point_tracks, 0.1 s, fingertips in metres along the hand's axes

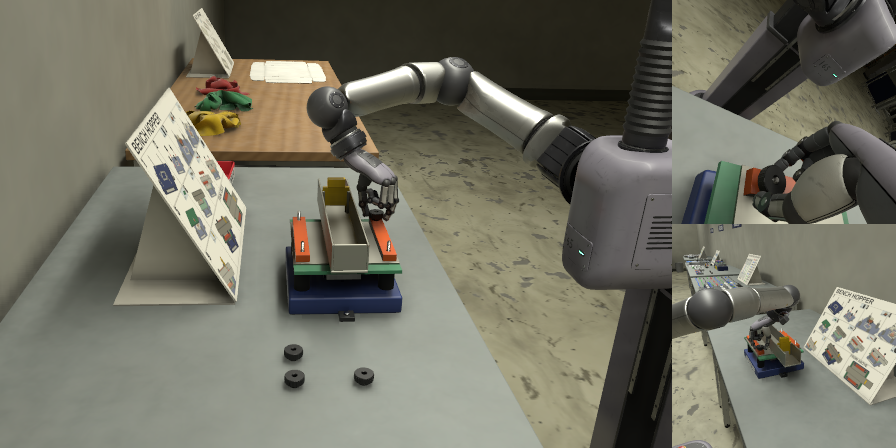R 71 -20 1144, -4 92 38, 90 20 -40, 14, tips 13 21 105, 13 58 105, 5 36 62, -8 34 55. Base. Camera 522, 4 -92 -38
0: (379.7, 145.3, 1.098)
1: (366.7, 209.7, 1.150)
2: (384.3, 213.4, 1.137)
3 thumb: (0.013, 0.021, 0.105)
4 index: (0.013, 0.058, 0.105)
5 middle: (0.005, 0.036, 0.062)
6 ring: (-0.008, 0.034, 0.055)
base: (0.000, 0.000, 0.000)

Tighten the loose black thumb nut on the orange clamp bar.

0: (379.8, 145.2, 1.098)
1: (368.8, 209.4, 1.152)
2: (382.6, 213.5, 1.136)
3 thumb: (0.013, 0.028, 0.103)
4 index: (0.014, 0.051, 0.103)
5 middle: (0.005, 0.037, 0.062)
